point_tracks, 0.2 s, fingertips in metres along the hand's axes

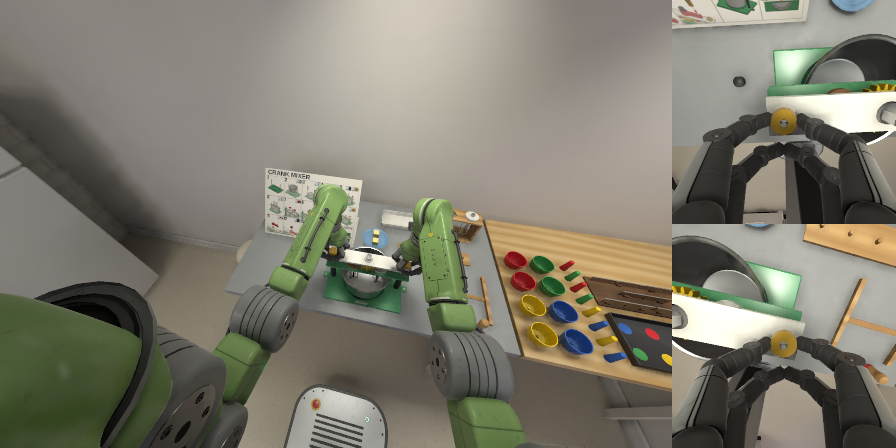R 235 145 732, 0 66 75, 100 -3 2, 23, tips 19 -19 146, 18 20 146, -18 6 142, -18 -6 142. L -14 103 769, 1 66 75, 96 21 -19, 22, tips 18 19 146, 18 -19 146, -18 -6 142, -18 6 142. Base. Camera 830, 0 -66 -75
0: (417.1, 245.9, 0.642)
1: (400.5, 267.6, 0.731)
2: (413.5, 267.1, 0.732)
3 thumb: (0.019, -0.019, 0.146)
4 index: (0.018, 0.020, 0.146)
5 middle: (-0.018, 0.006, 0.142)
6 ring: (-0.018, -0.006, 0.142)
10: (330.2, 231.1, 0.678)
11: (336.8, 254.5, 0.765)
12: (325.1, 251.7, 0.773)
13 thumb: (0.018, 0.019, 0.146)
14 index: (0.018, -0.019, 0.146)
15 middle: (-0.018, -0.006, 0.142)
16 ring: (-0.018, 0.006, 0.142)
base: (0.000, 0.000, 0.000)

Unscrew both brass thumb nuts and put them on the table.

0: (416.9, 245.8, 0.642)
1: (402.2, 267.3, 0.732)
2: (411.4, 267.2, 0.732)
3 thumb: (0.019, -0.020, 0.146)
4 index: (0.018, 0.021, 0.146)
5 middle: (-0.018, 0.007, 0.142)
6 ring: (-0.018, -0.007, 0.142)
10: (329.9, 230.9, 0.678)
11: (334.7, 254.1, 0.765)
12: (326.7, 251.9, 0.771)
13 thumb: (0.018, 0.020, 0.146)
14 index: (0.018, -0.020, 0.146)
15 middle: (-0.018, -0.007, 0.142)
16 ring: (-0.018, 0.007, 0.142)
